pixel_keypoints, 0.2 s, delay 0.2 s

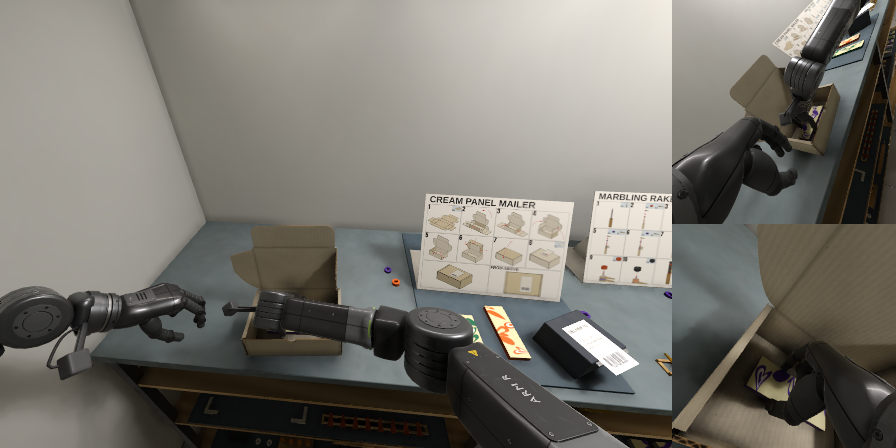R -135 271 710, 0 82 57, 4 -57 82, 29, tips 20 16 124, 19 74 126, 6 45 63, -10 43 55, -22 42 50. L -297 209 517, 14 72 68, -69 57 -45, 25, tips 15 -27 124, 24 -67 125, 6 -66 125, -10 -40 66, -22 -39 60. Base. Head 0 35. Camera 650, 0 -82 -57

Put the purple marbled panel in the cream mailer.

R445602500449659495452631505t500498500i501505500m500500500r500500500l500500500 L315607500340668497364639503t499500500m500500500r500499500l501500500 B500500500
